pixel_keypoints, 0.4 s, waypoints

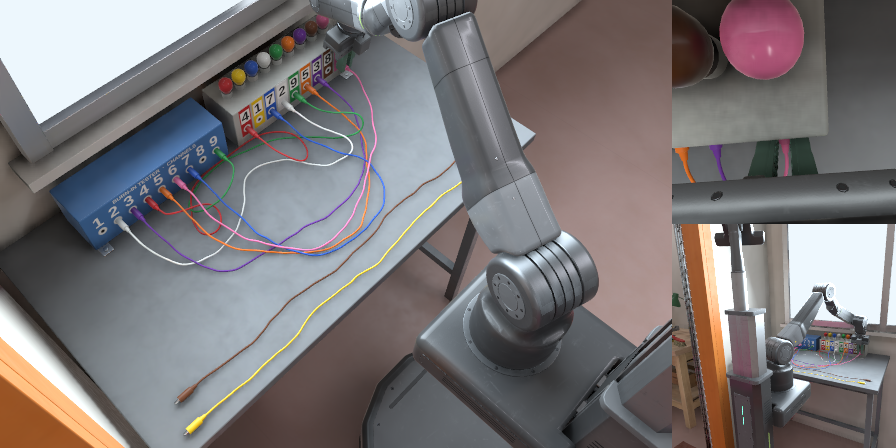R 18 -357 1417, -12 43 89, 71 -60 38, 10. Base. Camera 1847, 0 -54 -84

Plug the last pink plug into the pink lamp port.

R515203499500267497514253501 B500500500
